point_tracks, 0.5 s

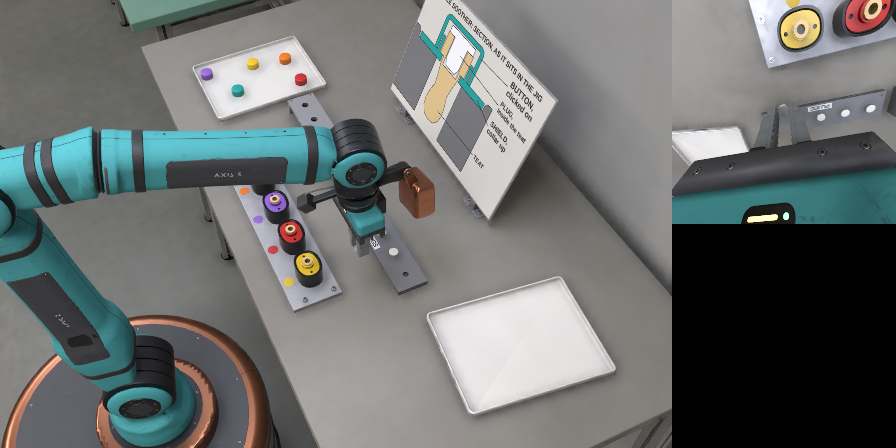R 41 35 1325, 5 63 77, -41 -69 60, 16. Camera 2003, -4 -63 -78
0: (356.5, 197.8, 1.232)
1: (363.1, 250.7, 1.314)
2: (354.3, 236.0, 1.336)

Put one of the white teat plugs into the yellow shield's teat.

0: (300.6, 204.4, 1.249)
1: (308.5, 252.9, 1.335)
2: (304.1, 244.8, 1.347)
